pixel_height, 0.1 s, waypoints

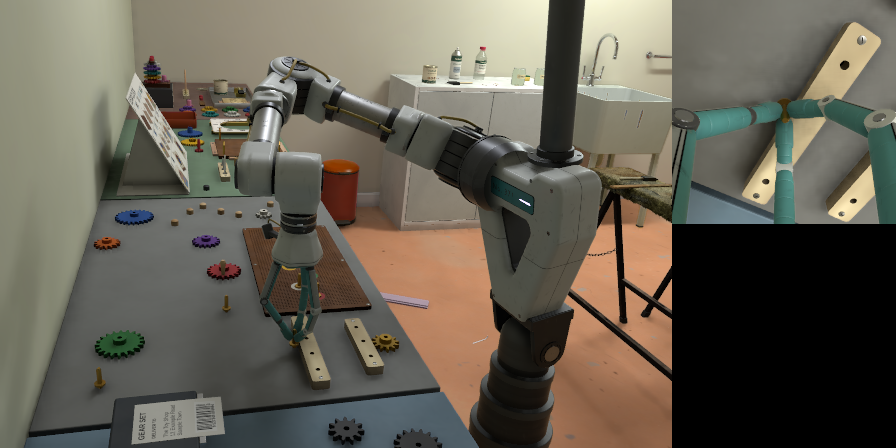R -38 587 934, 0 100 0, 97 0 23, 4, tips 0 -8 199, 9 5 199, -6 4 200. Base. Camera 625, 2 37 93, 100 -6 0

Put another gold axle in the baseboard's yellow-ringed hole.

R294319063500500500496t500504499i495497498m506496498 B500500500
